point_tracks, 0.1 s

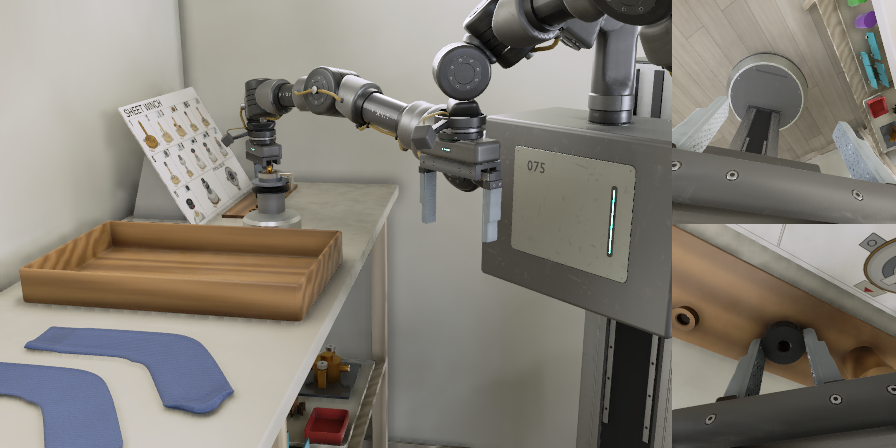R -176 -82 1924, 2 96 27, -46 -23 86, 41. L 169 -1 1087, 2 96 27, -57 -21 79, 110. Base. Camera 468, -2 -96 -27
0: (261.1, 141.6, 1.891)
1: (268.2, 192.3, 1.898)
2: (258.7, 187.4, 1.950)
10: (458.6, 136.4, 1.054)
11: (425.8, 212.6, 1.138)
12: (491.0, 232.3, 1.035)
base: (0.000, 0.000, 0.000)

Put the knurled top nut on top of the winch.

0: (260.9, 141.7, 1.891)
1: (267.2, 192.0, 1.902)
2: (259.2, 187.9, 1.946)
10: (458.7, 136.4, 1.054)
11: (425.8, 212.6, 1.138)
12: (491.0, 232.3, 1.035)
